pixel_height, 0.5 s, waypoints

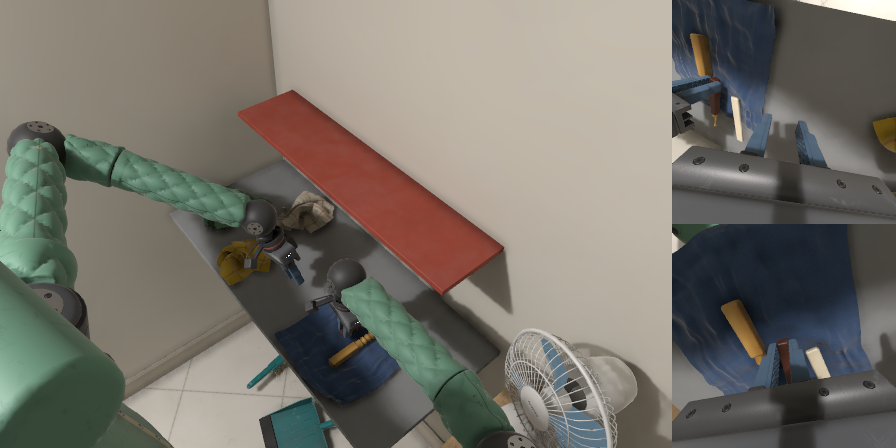R 23 1125 709, -1 100 0, -50 0 87, 15. L -107 1077 839, 37 92 -14, -58 35 74, 34. Base. Camera 1164, 0 72 69, 100 0 0

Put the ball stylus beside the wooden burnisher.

R324351032500485500493 L294276086 B500500500
